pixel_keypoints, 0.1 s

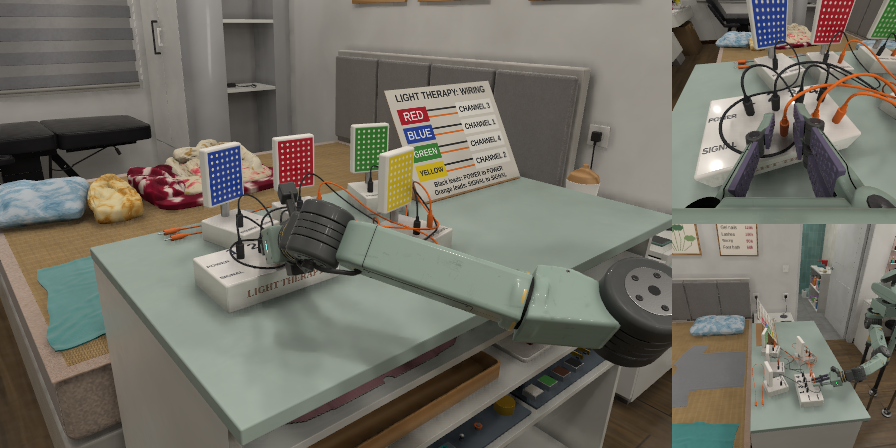R -97 38 873, -32 10 94, 93 -15 33, 24. Base. Camera 1272, 1 -93 -36

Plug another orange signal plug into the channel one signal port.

R462523481430534483455528484
